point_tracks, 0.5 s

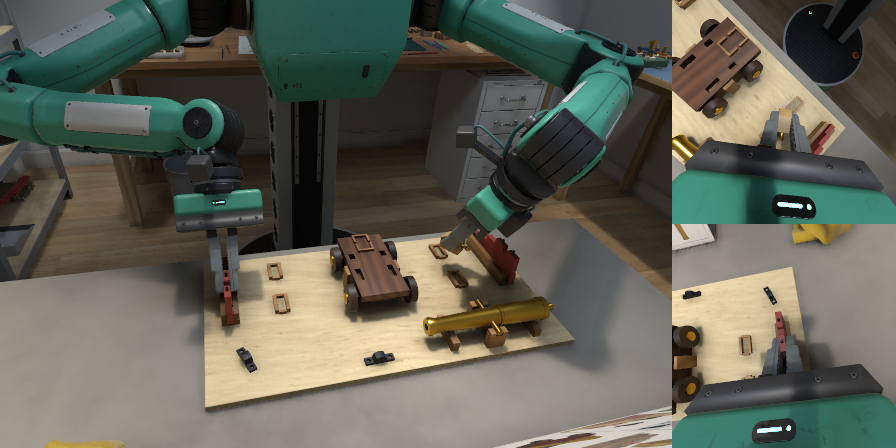R -146 79 604, 10 99 -2, -97 10 -23, 7. L 181 22 681, -38 53 76, 66 -41 63, 17. Base. Camera 462, 5 -82 -57
0: (217.3, 193.0, 0.605)
1: (236.5, 280.5, 0.607)
2: (215.5, 283.0, 0.600)
10: (507.6, 191.1, 0.591)
11: (460.1, 232.2, 0.693)
12: (448.1, 242.7, 0.670)
base: (0.000, 0.000, 0.000)

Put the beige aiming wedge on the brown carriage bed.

0: (217.3, 193.0, 0.606)
1: (233.6, 280.8, 0.606)
2: (218.3, 282.7, 0.601)
10: (496.3, 182.2, 0.602)
11: (441.2, 230.9, 0.686)
12: (439.0, 238.3, 0.671)
